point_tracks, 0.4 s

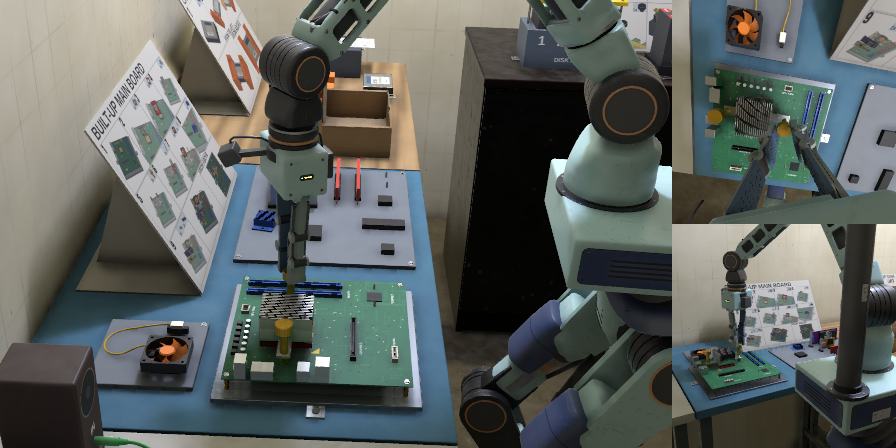R -61 54 1198, -4 88 48, -40 -45 80, 22. Base. Camera 727, 3 -88 -48
0: (291.8, 183.6, 1.141)
1: (296.3, 269.7, 1.181)
2: (285.2, 254.6, 1.215)
base: (0.000, 0.000, 0.000)

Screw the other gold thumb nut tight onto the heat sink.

0: (291.7, 188.3, 1.144)
1: (295.9, 273.5, 1.186)
2: (285.5, 259.3, 1.217)
